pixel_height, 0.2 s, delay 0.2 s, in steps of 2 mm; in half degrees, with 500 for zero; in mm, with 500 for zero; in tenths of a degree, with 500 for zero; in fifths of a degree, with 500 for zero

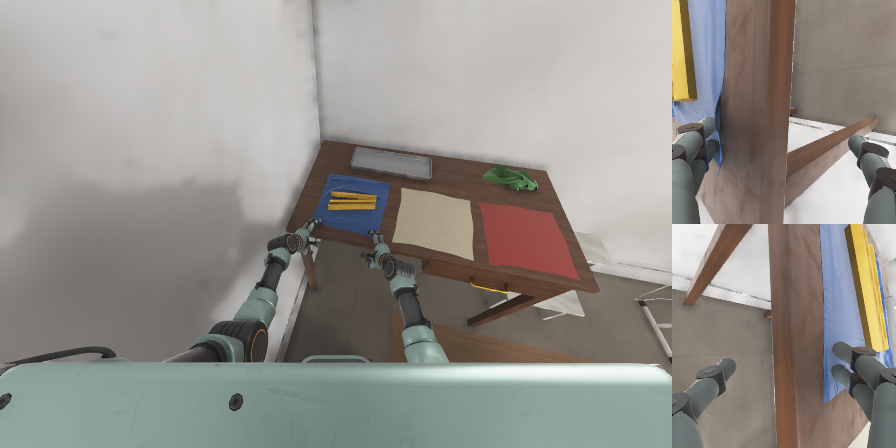R 134 781 437, -23 65 73, 16 -71 69, 90, tips 0 -54 146, 12 53 147, -12 53 146. L -94 791 490, 32 72 61, -17 68 -72, 123, tips 0 70 145, 12 -69 147, -12 -70 147. Base. Head 0 55. Camera 1558, 0 82 57, 100 0 0

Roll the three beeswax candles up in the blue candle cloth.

R368249387498500500485t500500500i500500500m500487501 L311239383499500500484t500500500i500500500m500510503 B500500500 E500500
